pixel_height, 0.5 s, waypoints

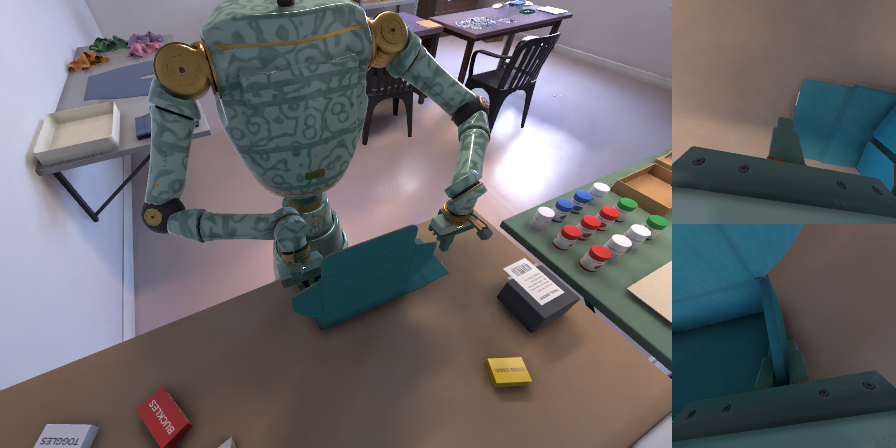R -78 701 393, 22 85 -47, -91 1 -41, 12. L 290 677 551, 0 100 1, -93 1 -38, 0. Base. Camera 723, -2 72 69, 100 2 0

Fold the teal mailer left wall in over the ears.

R311303014498500499499 L443249028500494500501 B500500500
